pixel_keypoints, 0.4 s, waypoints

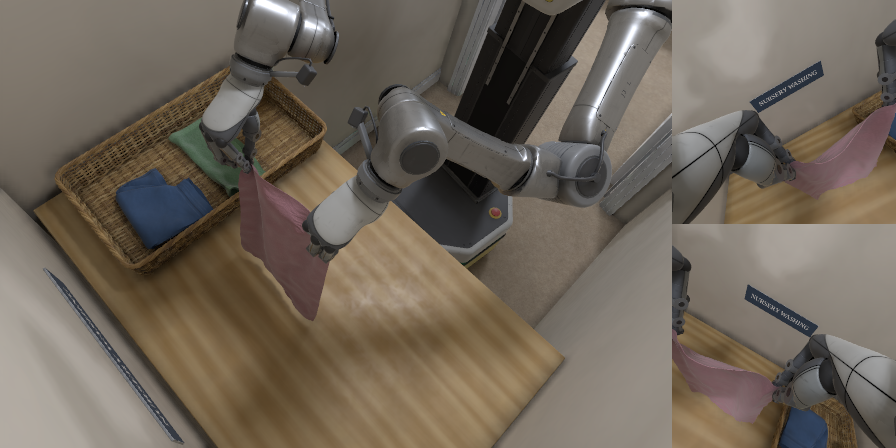R -156 -105 855, 5 54 84, -72 60 -35, 0, tips 17 42 136, 27 54 136, 6 50 135, -11 51 132. L -21 21 799, -15 36 92, 72 -60 35, 0, tips 17 -40 136, 24 -54 136, 6 -52 136, -11 -51 131. Base. Camera 1089, 6 -46 -89

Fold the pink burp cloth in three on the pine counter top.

R397322496418394498406406495t503522492i496488495m500495497r500500500 L503471497495510497486521497t503478492i498512495m500507496r500499500 B442515501
